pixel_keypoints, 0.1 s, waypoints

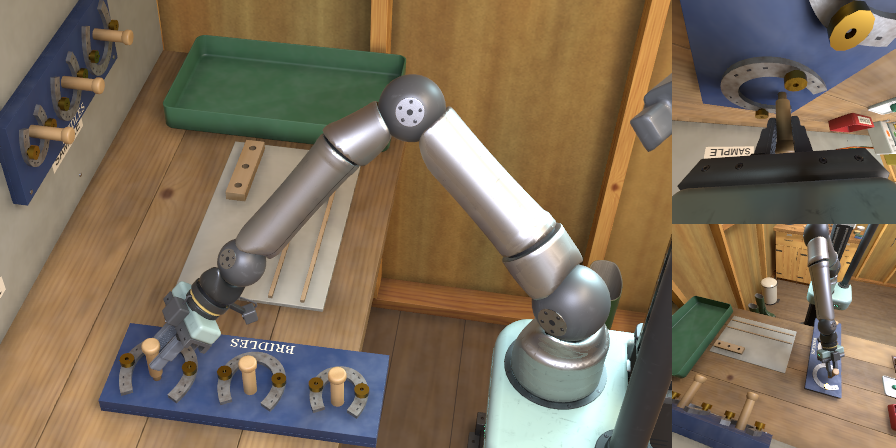R -295 217 1647, -66 70 28, 40 63 -66, 20. Base. Camera 1373, 0 -72 -69

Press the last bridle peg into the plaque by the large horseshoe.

R365625503319692498323706507 B500499500
